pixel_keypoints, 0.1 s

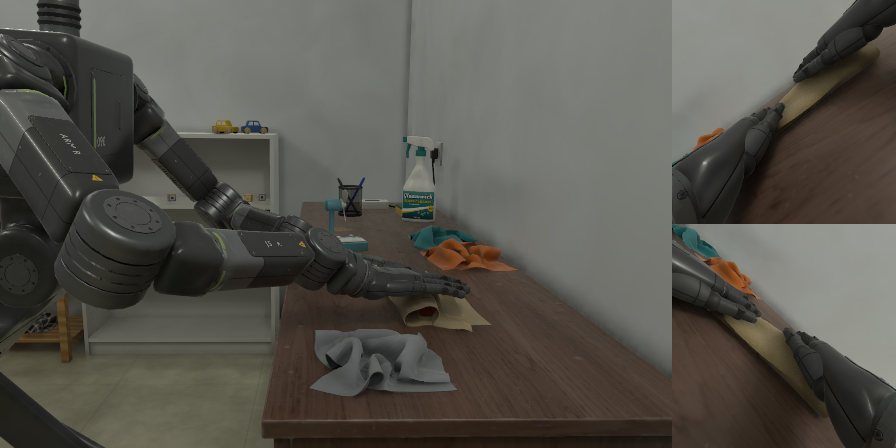R 125 167 895, 37 86 34, 84 -47 28, 29, tips 56 104 74, 27 143 97, 4 153 102, -18 145 98, -40 123 85. L 91 163 1042, 41 91 2, -90 40 16, 29, tips 57 -104 73, 27 -144 97, 4 -153 102, -17 -145 97, -40 -123 85. Base. Camera 1108, 1 -98 -18

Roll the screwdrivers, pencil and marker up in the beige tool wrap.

R551559500t500499501i500500500m500500500r500500500l500500500 L521542500533635502559619501t498501503i500500500m500500500r500500500l500500500 B500500500
